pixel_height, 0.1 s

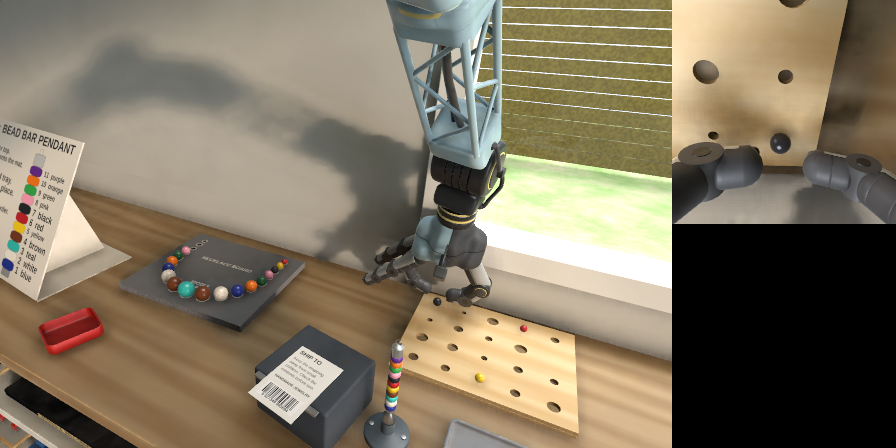R 203 445 619, 3 98 21, -91 -6 42, 25, tips 0 -26 158, 30 125 157, 0 23 160, -30 125 157. Camera 480, 2 44 90, 100 -3 0

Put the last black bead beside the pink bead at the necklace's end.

R436299021500500500493t500503500i500499500m500495500r500500500
